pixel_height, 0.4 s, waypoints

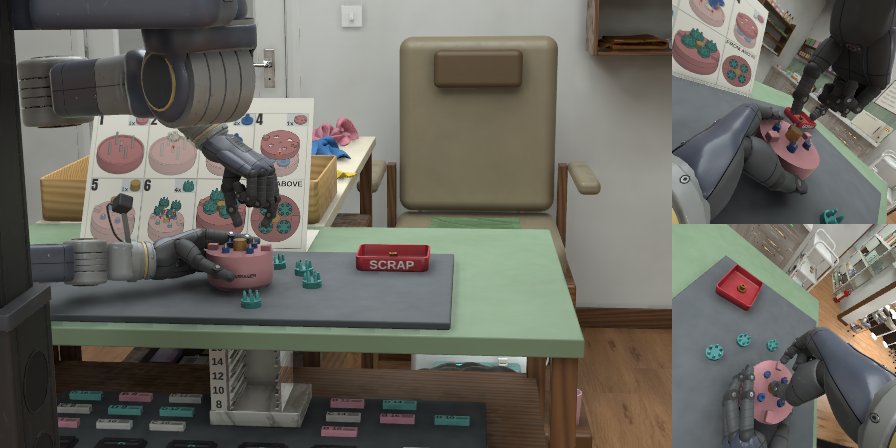R -137 369 1716, 0 100 -1, 97 0 -26, 17, tips 15 24 124, 16 70 125, 6 44 74, -10 41 65, -22 39 59. L -157 432 1699, 94 25 -23, -28 20 -94, 96, tips 16 8 123, 23 -107 124, 5 -103 126, -12 -102 123, -28 -97 106. Base. Camera 485, 0 22 98, 100 1 0

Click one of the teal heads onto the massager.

R273219109500467500501t500500500i500500500m500500500r500499501l500500500 L239262049498500501488t495490501i495508502m500514500r501504501l500499499 B500500500
